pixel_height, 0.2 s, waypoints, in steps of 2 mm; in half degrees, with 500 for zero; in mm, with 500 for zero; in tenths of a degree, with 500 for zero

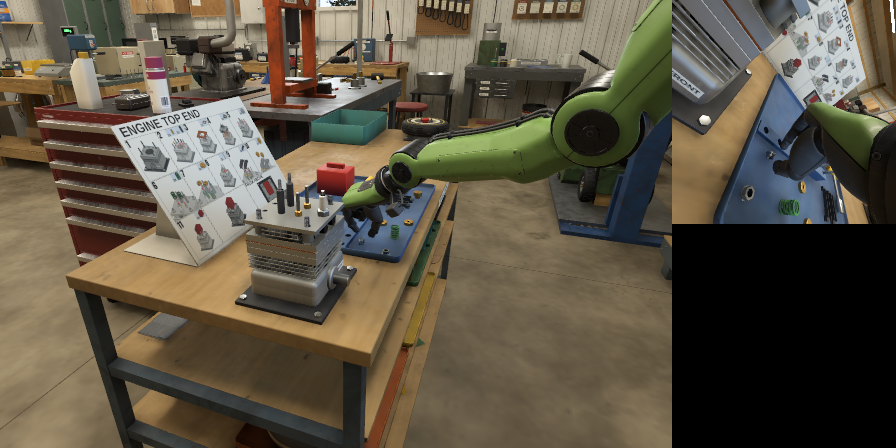R 56 377 796, 12 92 38, -87 -9 49, 10, tips 15 29 124, 15 65 126, 7 44 74, -10 40 66. Base. Camera 1240, 0 42 91, 100 1 0

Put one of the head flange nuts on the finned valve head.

R360230430506490493499t500500500i501501500m500500499r500500499 B500500500
